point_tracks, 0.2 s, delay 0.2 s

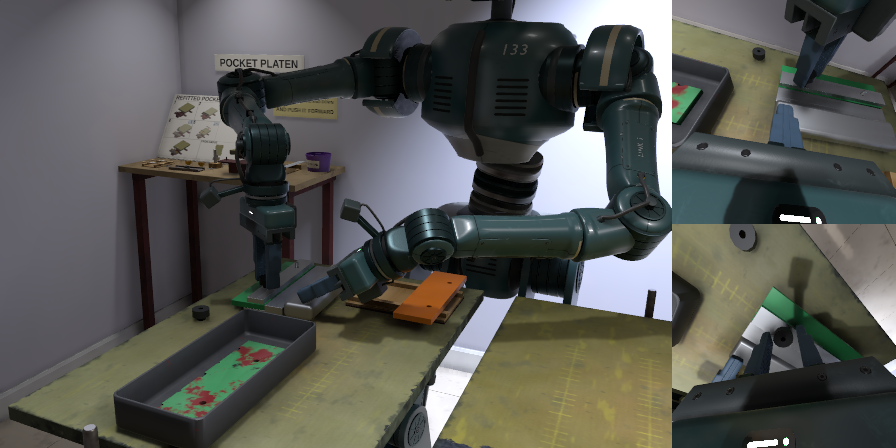R -108 83 1012, -1 97 26, -48 -24 84, 34. L -42 103 956, -81 42 42, 36 -22 91, 0. Base. Camera 1271, 1 -96 -26
0: (265.1, 201.4, 0.981)
1: (273.1, 281.0, 0.990)
2: (259.6, 270.5, 1.035)
10: (374.1, 261.0, 0.905)
11: (309.5, 290.5, 0.965)
12: (304.1, 294.8, 0.947)
base: (0.000, 0.000, 0.000)

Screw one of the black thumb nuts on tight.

0: (263.6, 202.9, 0.979)
1: (282.3, 277.9, 1.008)
2: (248.6, 276.4, 1.014)
10: (373.9, 274.2, 0.910)
11: (312.4, 306.1, 0.972)
12: (307.0, 310.9, 0.954)
